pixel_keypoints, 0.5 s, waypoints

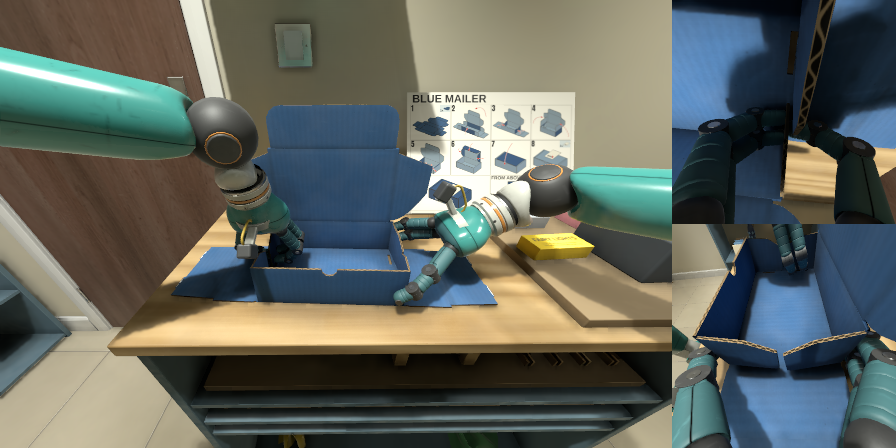R 93 61 374, -85 46 27, 1 -50 87, 126, tips 0 -76 143, 12 73 145, -12 71 147. L -109 61 416, 6 67 74, -100 4 4, 0, tips 0 10 129, 12 -5 130, -12 -5 130. Base. Head 0 31. Camera 277, 0 -85 -52

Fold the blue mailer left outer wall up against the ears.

R624504514563596521546520503t500509505i500500501m500487504 L420482506436552502446551502t500488494i500516485m500510495 E501500
